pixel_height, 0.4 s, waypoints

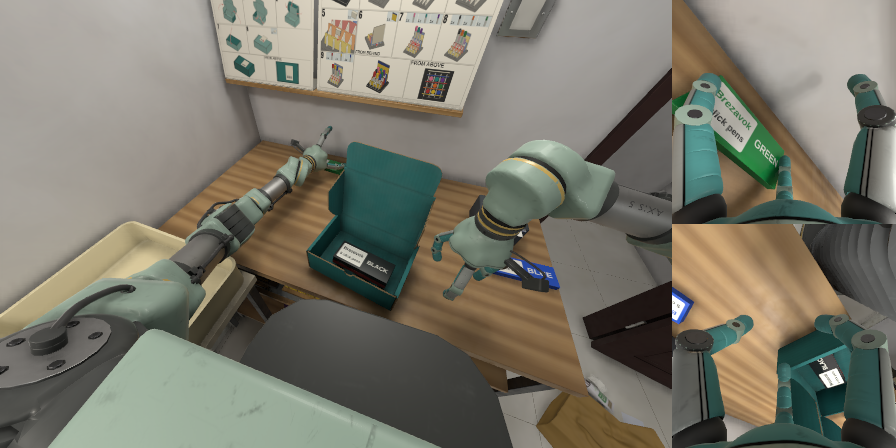R 242 411 223, 0 100 0, -100 0 5, 78, tips 0 -47 147, 41 23 147, -40 24 147. L -32 470 786, 40 23 89, 9 -97 21, 142, tips 0 82 146, 72 -40 147, -73 -40 146. Base. Head 18 49. Camera 532, 0 75 66, 100 0 0

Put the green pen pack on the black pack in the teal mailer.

R454273121500500500501t500500500i500501500m500500500 L324154056499500500500t500500501i494492500m506494500 B500500500
